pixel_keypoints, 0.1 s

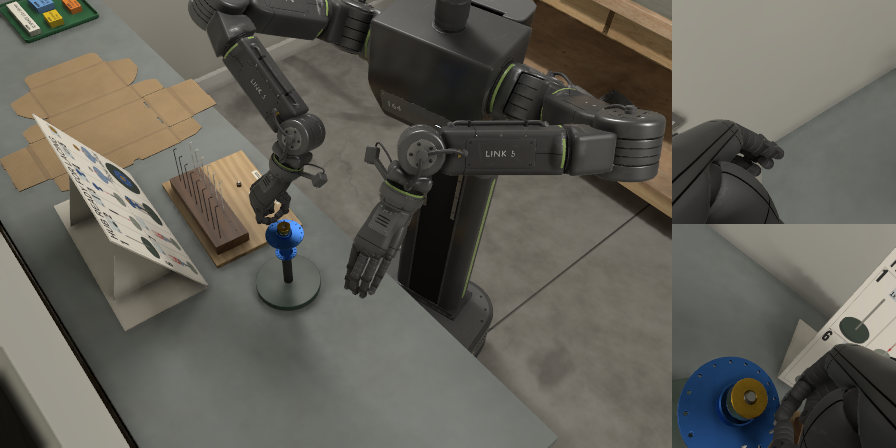R -120 -7 1289, 13 59 79, -89 43 -17, 0, tips 12 33 90, 16 42 92, 6 37 59, -9 35 52, -18 34 47. L 52 63 1011, 0 65 76, 59 -61 52, 81, tips 13 10 103, 18 -89 104, 3 -90 105, -11 -90 102, -24 -88 86. Base. Camera 1155, 0 -65 -76

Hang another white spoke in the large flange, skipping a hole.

R426438504444493504435499504t500499500i500501500m500500500r500500500l500500500 L536482500 B500500500
